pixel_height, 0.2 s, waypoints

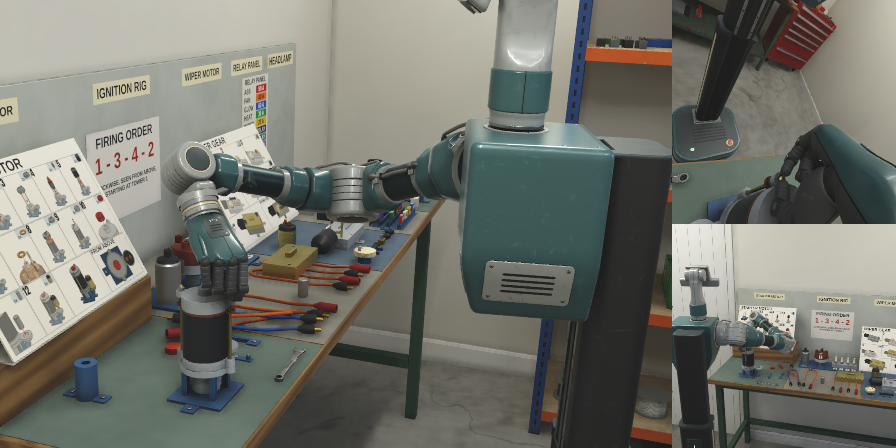R -153 480 1179, 1 100 1, 58 0 -82, 0, tips 17 34 106, 19 55 108, 7 43 71, -10 40 63, -21 39 57. Base. Camera 656, 1 28 96, 100 -4 0

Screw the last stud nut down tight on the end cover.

R228300175500503500500t500504498i501494497m500500500r500501498l500501498 B500500500
